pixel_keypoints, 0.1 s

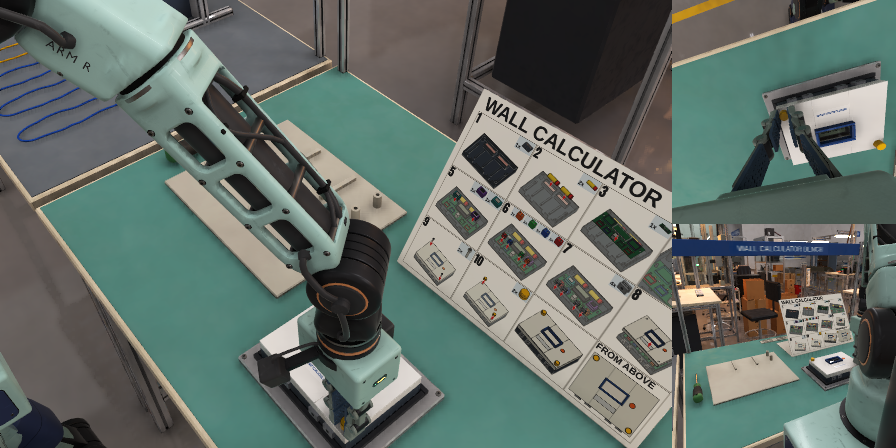R 13 230 761, 0 68 73, -64 -56 52, 14. Base. Camera 790, 0 -68 -73

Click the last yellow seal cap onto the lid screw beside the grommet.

R511710502517799505503774499 B500500500
